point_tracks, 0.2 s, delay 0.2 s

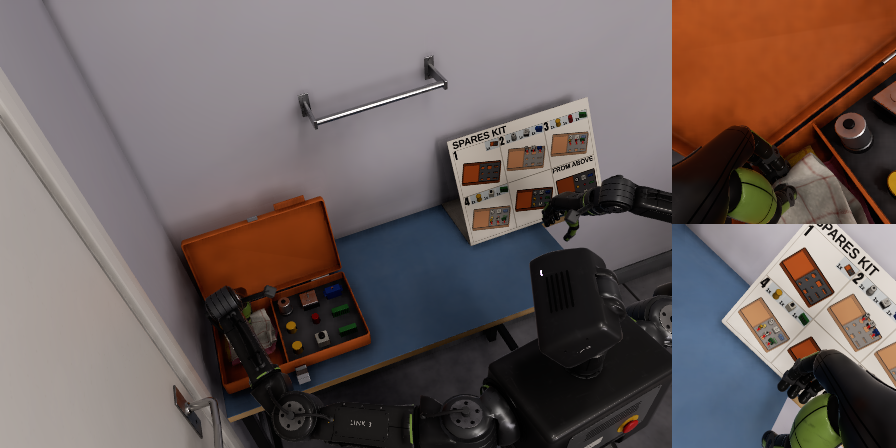R 566 13 1373, 10 68 72, -47 -61 64, 46, tips 15 17 124, 21 77 125, 4 77 125, -12 78 122, -28 80 109. L -225 245 1384, 17 72 67, 26 63 -73, 0, tips 15 -39 123, 21 -54 125, 5 -53 124, -13 -49 122, -27 -51 110. Base. Camera 1152, -15 -70 -69
0: (567.1, 194.0, 1.286)
1: (566.8, 236.0, 1.352)
2: (547.8, 220.1, 1.394)
3: (0.015, 0.017, 0.124)
4: (0.021, 0.077, 0.125)
5: (0.004, 0.077, 0.125)
6: (-0.012, 0.078, 0.122)
7: (-0.028, 0.080, 0.109)
10: (233.9, 288.7, 1.303)
11: (248.1, 321.4, 1.376)
12: (247.0, 315.5, 1.391)
13: (0.015, -0.039, 0.123)
14: (0.021, -0.054, 0.125)
15: (0.005, -0.053, 0.124)
16: (-0.013, -0.049, 0.122)
17: (-0.027, -0.051, 0.110)
base: (0.000, 0.000, 0.000)

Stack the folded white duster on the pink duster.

0: (567.2, 194.0, 1.286)
1: (566.8, 236.0, 1.352)
2: (547.8, 220.1, 1.394)
3: (0.015, 0.016, 0.124)
10: (234.9, 289.6, 1.319)
11: (249.0, 321.2, 1.394)
12: (247.9, 315.3, 1.408)
13: (0.017, -0.050, 0.119)
14: (0.020, -0.046, 0.122)
15: (0.004, -0.051, 0.123)
